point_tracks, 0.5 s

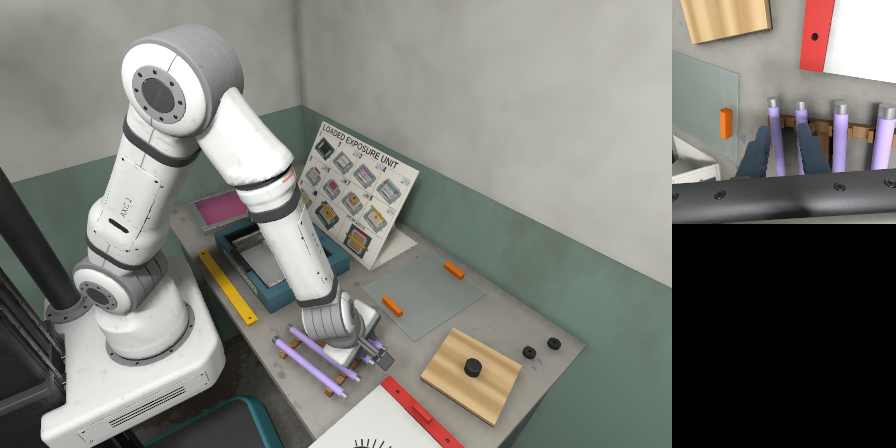R 61 244 756, 32 47 82, -56 80 -23, 28. Base. Camera 735, -1 -79 -61
0: (347.6, 329.4, 0.657)
1: (371.2, 332.7, 0.761)
2: (358.4, 353.5, 0.750)
base: (0.000, 0.000, 0.000)

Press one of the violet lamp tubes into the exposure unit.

0: (346.5, 329.7, 0.655)
1: (370.4, 332.8, 0.760)
2: (357.6, 353.6, 0.749)
base: (-0.092, 0.000, 0.000)
